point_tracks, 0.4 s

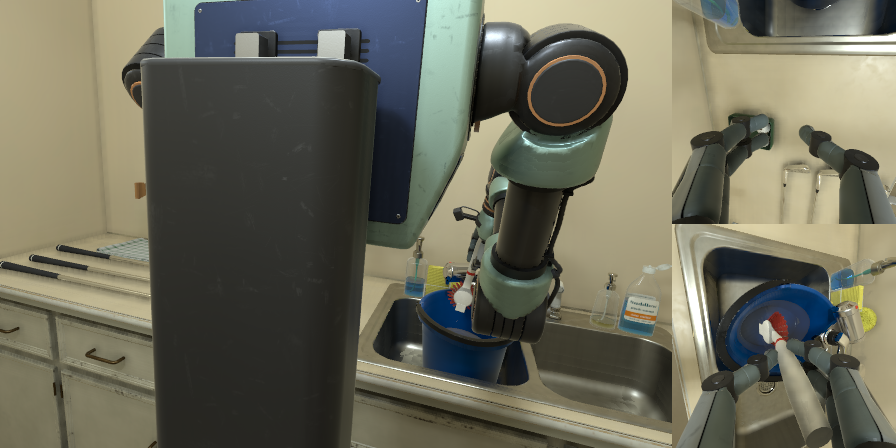R 330 87 942, -8 78 62, 29 -58 76, 6, tips 0 -13 144, 12 11 146, -12 9 146. L 16 42 1170, 2 90 43, -33 41 -85, 33, tips 0 25 145, 12 -25 147, -12 -25 147. Base. Camera 510, 6 -98 -21
0: (490.6, 220.1, 0.868)
1: (474.4, 263.6, 0.932)
2: (474.7, 256.4, 0.952)
3: (0.000, -0.013, 0.144)
4: (0.012, 0.011, 0.146)
5: (-0.012, 0.009, 0.146)
10: (339.7, 199.2, 1.119)
11: (337.7, 241.3, 1.147)
12: (343.3, 233.3, 1.192)
13: (0.000, 0.025, 0.145)
14: (0.012, -0.025, 0.147)
15: (-0.012, -0.025, 0.147)
base: (0.000, 0.000, 0.000)

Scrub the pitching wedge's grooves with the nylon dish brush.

0: (482.4, 203.7, 0.898)
1: (458.8, 245.4, 0.961)
2: (462.8, 242.7, 0.974)
3: (0.000, 0.010, 0.132)
4: (0.012, -0.010, 0.136)
5: (-0.012, -0.009, 0.137)
10: (339.8, 199.3, 1.120)
11: (338.5, 240.3, 1.154)
12: (342.6, 234.5, 1.187)
13: (0.000, 0.017, 0.145)
14: (0.012, -0.017, 0.147)
15: (-0.012, -0.017, 0.147)
